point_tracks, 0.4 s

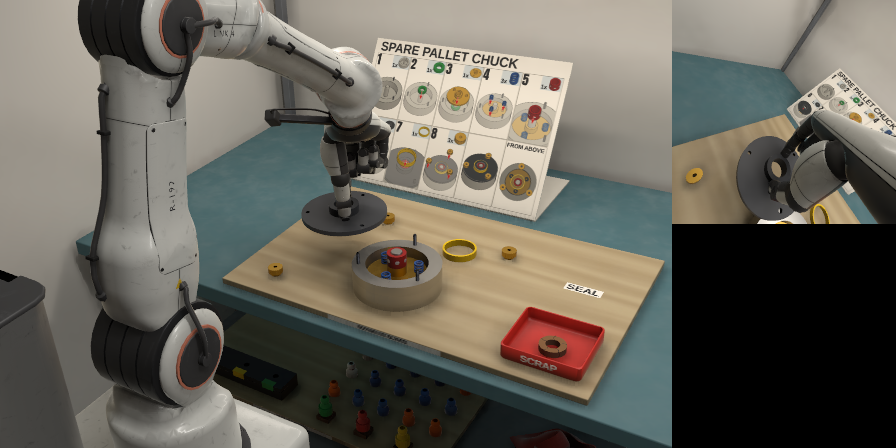R 16 -41 1410, 6 87 49, 5 -49 87, 27, tips 21 34 177, 22 101 178, 9 64 89, -14 60 80, -31 59 73. Base. Camera 776, -6 -87 -49
0: (340.2, 134.0, 1.352)
1: (343.6, 205.3, 1.390)
2: (344.7, 192.4, 1.431)
3: (0.021, 0.034, 0.177)
4: (0.022, 0.101, 0.178)
5: (0.009, 0.064, 0.089)
6: (-0.014, 0.060, 0.080)
7: (-0.031, 0.059, 0.073)
base: (0.000, 0.000, 0.000)

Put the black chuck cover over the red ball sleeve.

0: (372.2, 145.7, 1.294)
1: (374.8, 217.7, 1.338)
2: (374.9, 208.4, 1.366)
3: (0.022, 0.050, 0.174)
4: (0.024, 0.086, 0.175)
7: (-0.030, 0.059, 0.073)
